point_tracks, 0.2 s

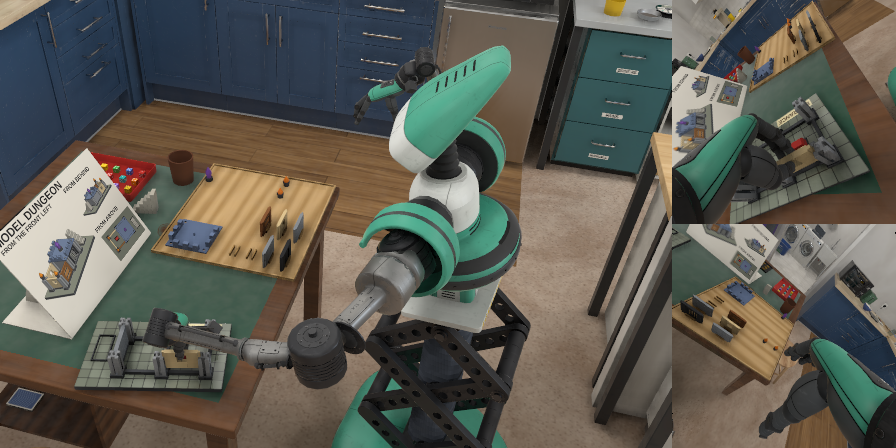R 117 -281 1864, -5 78 63, -97 -18 15, 96, tips 15 -12 123, 21 106 124, 4 106 125, -13 107 122, -28 104 102. L -346 283 1486, -7 77 64, 9 64 -76, 5, tips 15 -35 124, 24 -55 126, 6 -56 124, -10 -43 56, -22 -42 51. Base. Camera 1255, 4 -78 -62
0: (381.0, 83.5, 1.789)
1: (397.4, 125.8, 1.855)
2: (356.7, 119.1, 1.873)
3: (0.015, -0.012, 0.123)
4: (0.021, 0.106, 0.124)
5: (0.004, 0.106, 0.125)
6: (-0.013, 0.107, 0.122)
7: (-0.028, 0.104, 0.102)
10: (175.3, 313.1, 1.410)
11: (179.3, 354.3, 1.476)
12: (180.2, 345.4, 1.495)
13: (0.015, -0.035, 0.124)
14: (0.024, -0.055, 0.126)
15: (0.006, -0.056, 0.124)
16: (-0.010, -0.043, 0.056)
17: (-0.022, -0.042, 0.051)
base: (0.000, 0.000, 0.000)

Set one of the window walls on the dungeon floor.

0: (381.1, 83.4, 1.789)
1: (397.5, 125.8, 1.855)
2: (356.8, 119.1, 1.873)
10: (176.0, 317.5, 1.418)
11: (179.9, 357.3, 1.487)
12: (180.7, 350.2, 1.502)
13: (0.018, -0.050, 0.119)
14: (0.021, -0.044, 0.122)
15: (0.006, -0.051, 0.121)
16: (-0.010, -0.043, 0.055)
17: (-0.021, -0.041, 0.051)
